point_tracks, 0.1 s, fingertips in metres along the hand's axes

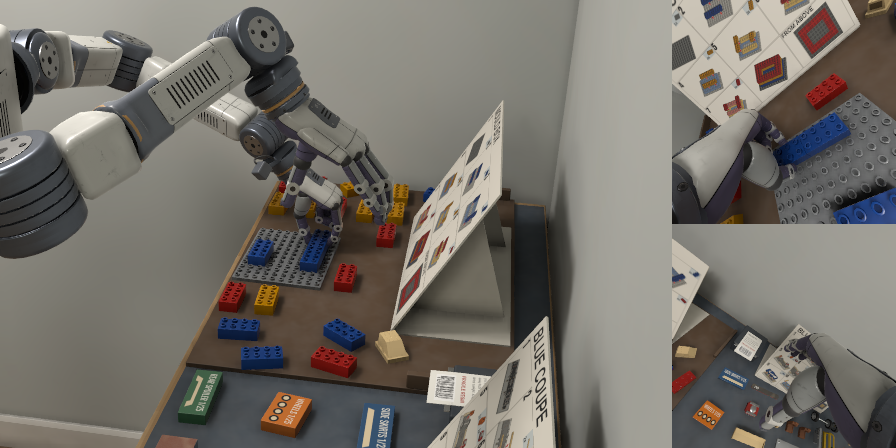R -1 -26 1189, -2 89 46, 98 10 -15, 96, tips 15 -12 123, 21 106 124, 4 106 125, -13 107 122, -28 104 102. L -29 28 1811, -1 89 46, -98 -9 16, 15, tips 14 -26 124, 15 -65 125, 7 -45 63, -10 -43 56, -22 -42 51. Base. Camera 1742, 2 -89 -45
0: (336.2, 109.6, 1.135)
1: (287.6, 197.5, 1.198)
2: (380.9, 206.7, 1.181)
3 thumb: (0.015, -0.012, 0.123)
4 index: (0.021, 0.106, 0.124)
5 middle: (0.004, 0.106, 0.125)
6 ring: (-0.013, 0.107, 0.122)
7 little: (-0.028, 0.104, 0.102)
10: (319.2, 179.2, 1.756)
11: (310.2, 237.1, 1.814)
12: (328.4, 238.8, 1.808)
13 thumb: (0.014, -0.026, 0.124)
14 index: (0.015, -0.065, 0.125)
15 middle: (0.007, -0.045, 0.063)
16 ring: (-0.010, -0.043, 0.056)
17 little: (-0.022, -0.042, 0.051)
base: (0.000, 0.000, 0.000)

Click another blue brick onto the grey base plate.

0: (339.3, 109.9, 1.137)
1: (290.4, 197.6, 1.200)
2: (383.6, 207.0, 1.183)
10: (319.4, 180.3, 1.759)
11: (309.4, 237.9, 1.817)
12: (327.9, 239.8, 1.811)
13 thumb: (0.014, -0.024, 0.124)
14 index: (0.015, -0.067, 0.125)
